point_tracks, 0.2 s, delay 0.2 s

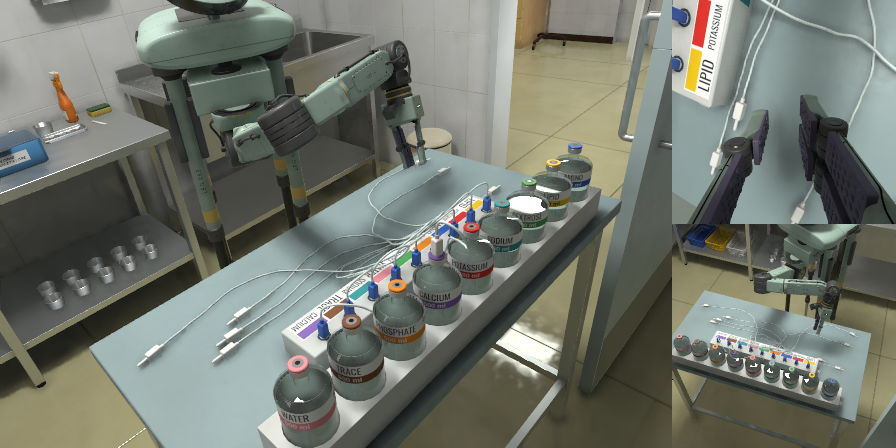R 195 -162 1217, 28 94 21, -80 11 59, 26. Base. Camera 666, -12 -84 -53
0: (401.8, 109.5, 1.192)
1: (422.3, 155.7, 1.203)
2: (405.6, 159.1, 1.230)
base: (0.000, 0.000, 0.000)

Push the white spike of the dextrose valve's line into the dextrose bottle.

0: (407.4, 105.8, 1.267)
1: (421.9, 150.7, 1.294)
2: (408.1, 150.4, 1.327)
